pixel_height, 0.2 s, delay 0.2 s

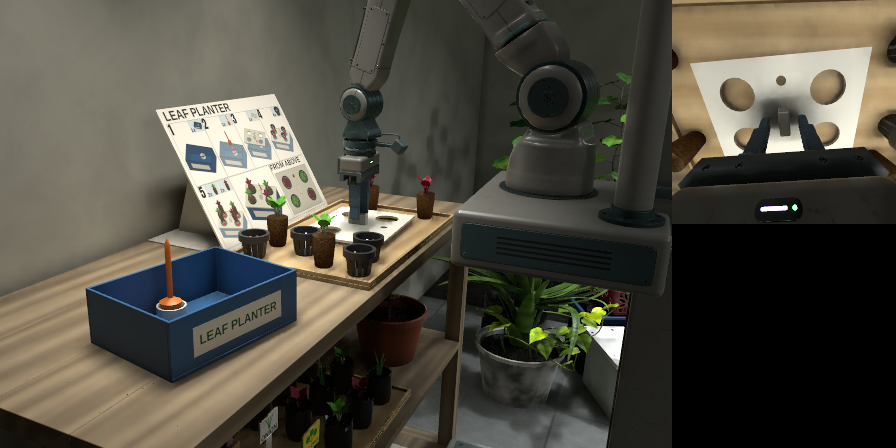R 54 354 1309, 0 100 0, -39 0 -92, 40. Base. Camera 404, 0 28 96, 100 -1 0

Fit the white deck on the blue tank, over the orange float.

R358217036500500499486 B500500500
